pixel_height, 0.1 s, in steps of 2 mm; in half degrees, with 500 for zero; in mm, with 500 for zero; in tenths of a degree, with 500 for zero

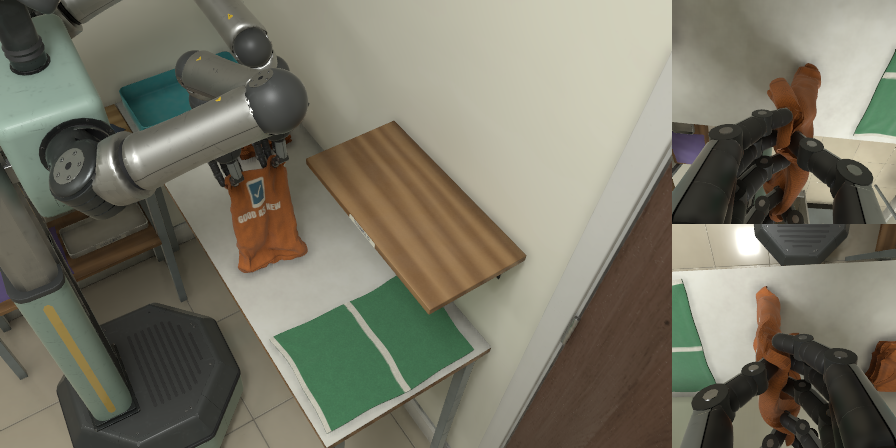R -226 1086 1000, 7 100 4, -55 0 83, 4, tips 0 -13 144, 23 -1 144, 0 9 147, -23 -2 146. L -138 1086 1057, -5 100 -5, 56 -1 -83, 3, tips 0 10 144, 23 -2 146, 0 -11 147, -23 1 144. Base. Camera 2130, 1 78 62, 100 -1 0

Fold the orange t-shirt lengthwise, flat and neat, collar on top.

R228176514500500500496t500511495i500498499m500491496r500496498 L268158513500500500497t500489495i500505497m500509496r500501499 B500500500
